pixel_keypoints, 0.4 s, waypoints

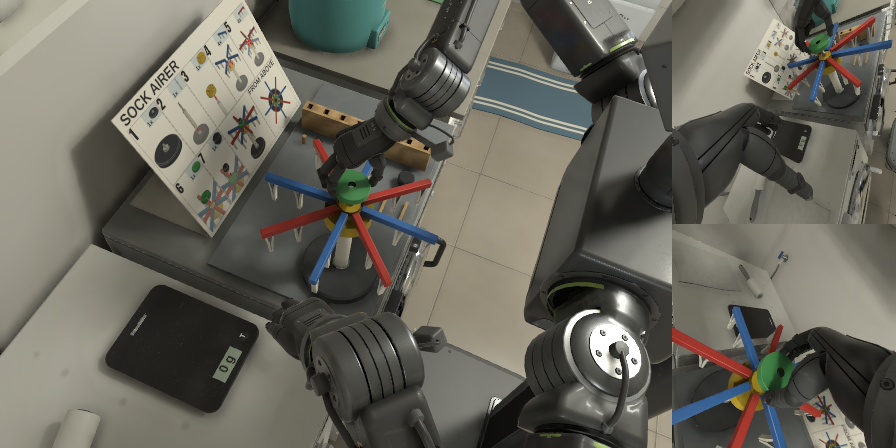R 26 -61 832, -8 54 84, -96 18 -20, 51, tips 13 8 104, 20 72 105, 5 72 105, -8 35 47, -18 35 43. L -19 145 617, -3 61 79, 51 69 -51, 81, tips 13 10 103, 18 -89 104, 3 -90 105, -11 -90 102, -24 -88 86. Base. Camera 939, 7 -55 -83

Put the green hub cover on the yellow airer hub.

R525369517534443512499452516t501512499i500493500m500494499r500500501l500500500 L483609501t500500500 B500500500
